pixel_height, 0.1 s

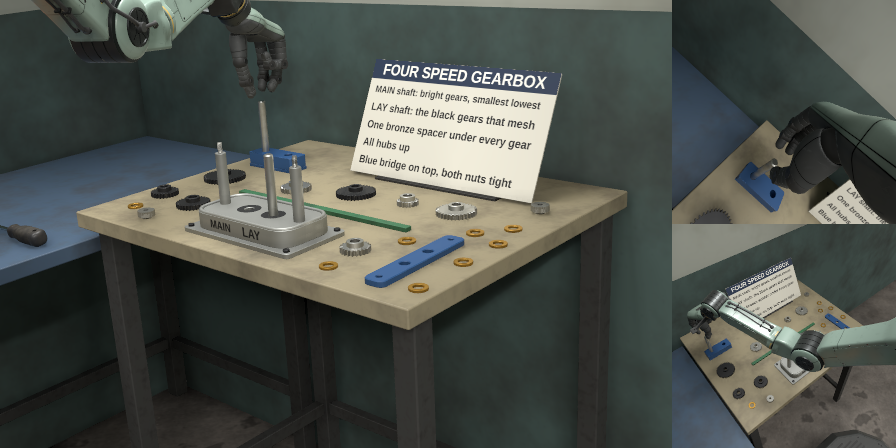R -174 330 1862, 3 100 4, 54 -4 84, 31, tips 20 31 148, 31 81 150, 8 82 149, -13 48 80. Base. Camera 494, -2 32 95, 100 6 0

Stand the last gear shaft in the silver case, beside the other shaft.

R258087159500500500499t500500500i499500499m500500500r500500500 B500500500
